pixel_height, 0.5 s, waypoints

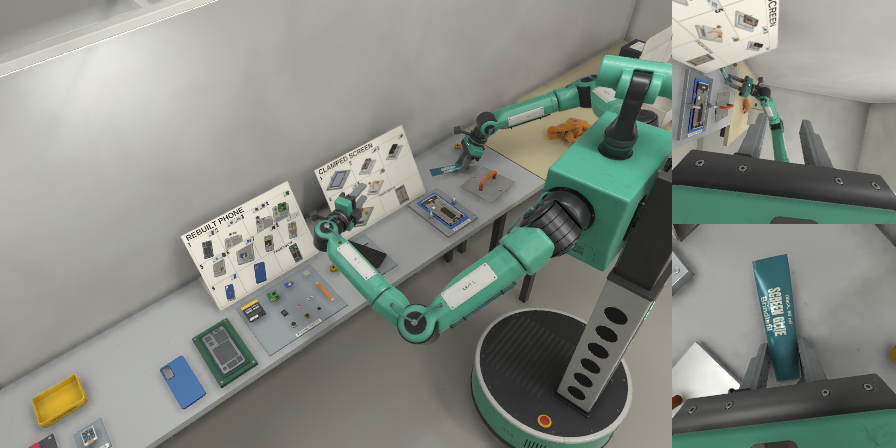R 376 1341 1607, -42 91 -4, -9 1 100, 35. L -18 1067 1185, 54 0 84, 0 -100 0, 41. Base. Camera 1357, -7 71 70, 100 9 0

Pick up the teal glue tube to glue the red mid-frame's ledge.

R460162036500500500493 L362192290500500499500
